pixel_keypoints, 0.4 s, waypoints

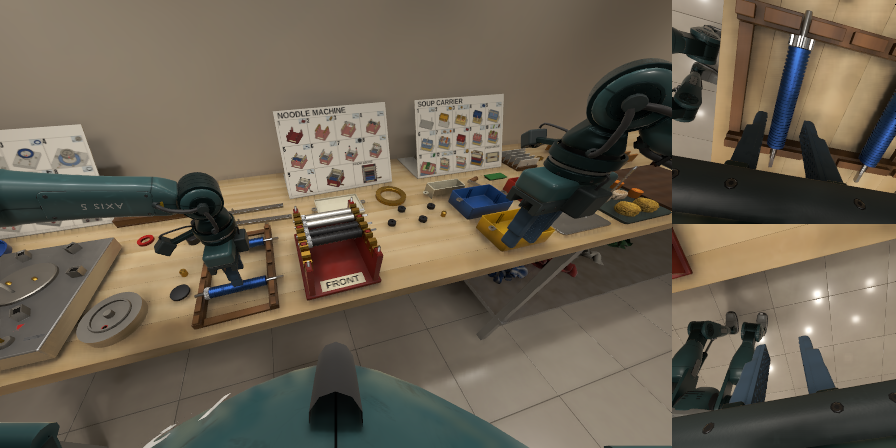R 309 21 374, -1 75 66, 96 -17 20, 32. L -221 110 503, -1 74 67, -28 -64 71, 35. Base. Head 0 42. Camera 490, 0 -74 -67

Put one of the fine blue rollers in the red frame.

R733422501669521504694513504 L389539560406574549405604554
